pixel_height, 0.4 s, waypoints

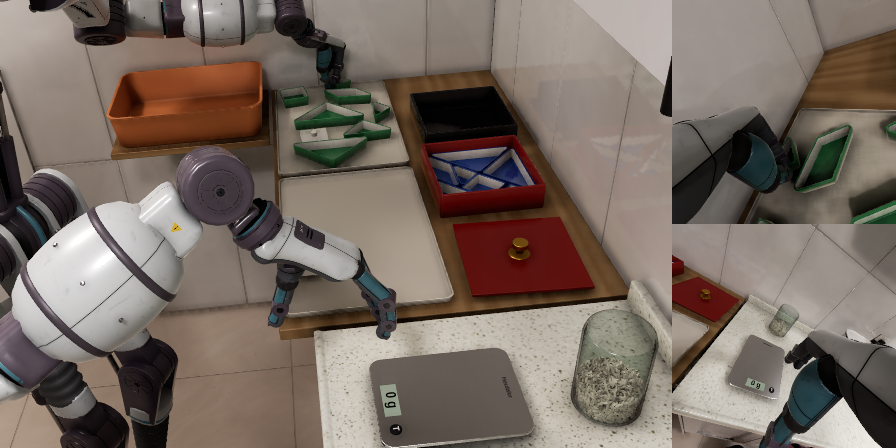R -49 661 717, 0 100 0, 99 0 -10, 119, tips 21 -14 152, 30 130 154, 6 130 155. L -64 828 1824, 0 100 0, -61 0 -79, 0, tips 21 -49 152, 25 -67 154, 9 -54 89. Base. Camera 864, -4 58 81, 100 6 0

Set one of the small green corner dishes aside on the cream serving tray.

R328316204t500500500i500500500 L330067081500504500501t502482494i503517493m500500495 B500500500
